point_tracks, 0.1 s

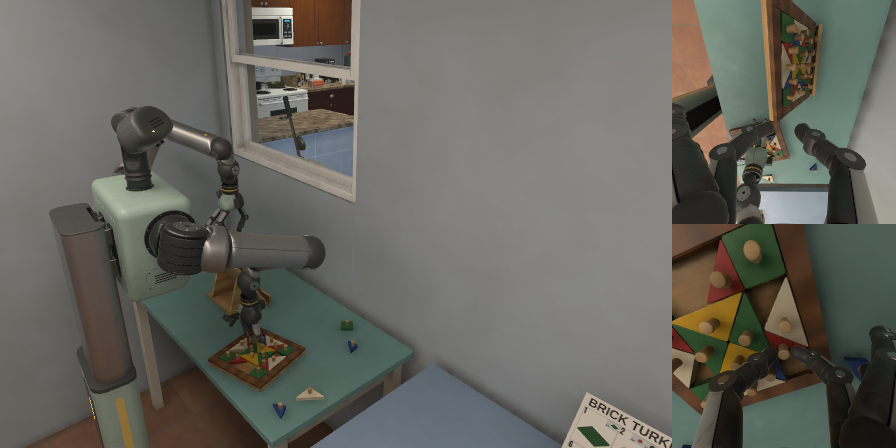R -297 392 1687, -5 89 46, -65 -38 66, 14, tips 0 -17 145, 23 95 135, 0 15 147, -23 94 135. L -378 20 1790, -1 92 40, 80 -23 55, 23, tips 0 22 145, 23 -103 129, 0 -19 146, -23 -101 131. Base. Camera 1091, 1 -91 -41
0: (248.7, 307.9, 1.632)
1: (252.4, 338.4, 1.676)
2: (247.2, 333.2, 1.698)
3: (0.000, -0.017, 0.145)
4: (0.023, 0.095, 0.135)
5: (0.000, 0.015, 0.147)
6: (-0.023, 0.094, 0.135)
10: (230.1, 198.0, 1.742)
11: (238.0, 227.1, 1.802)
12: (227.2, 229.9, 1.778)
13: (0.000, 0.022, 0.145)
14: (0.023, -0.103, 0.129)
15: (0.000, -0.019, 0.146)
16: (-0.023, -0.101, 0.131)
base: (0.000, 0.000, 0.000)

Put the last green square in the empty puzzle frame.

0: (249.5, 304.7, 1.628)
1: (253.8, 335.9, 1.669)
2: (247.3, 329.5, 1.697)
3: (0.000, -0.021, 0.145)
4: (0.023, 0.099, 0.132)
5: (0.000, 0.019, 0.147)
6: (-0.023, 0.098, 0.132)
10: (230.1, 198.0, 1.741)
11: (238.0, 227.0, 1.802)
12: (227.1, 229.9, 1.778)
13: (0.000, 0.021, 0.145)
14: (0.023, -0.103, 0.128)
16: (-0.023, -0.103, 0.130)
